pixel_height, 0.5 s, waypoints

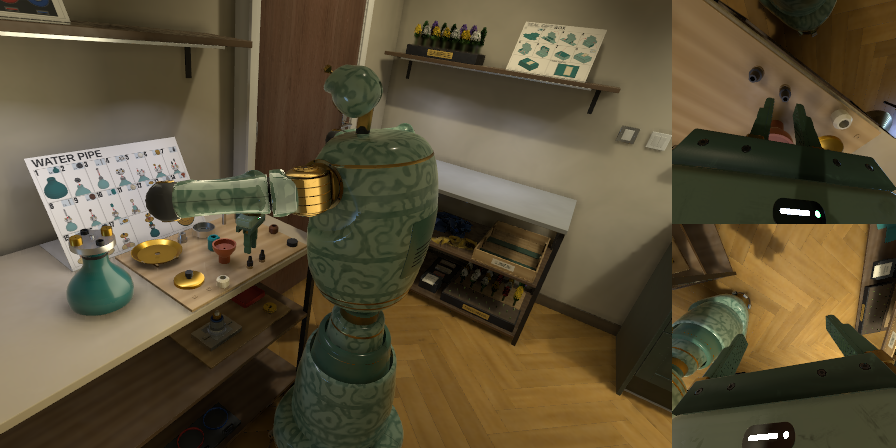R 327 542 1560, 0 100 0, 54 0 84, 110. L -188 631 1045, 0 100 0, -23 0 -97, 28. Base. Camera 716, 6 44 89, 99 -13 0

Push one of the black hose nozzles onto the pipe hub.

R394182175500500500500 L249256047501500500500 B500500500
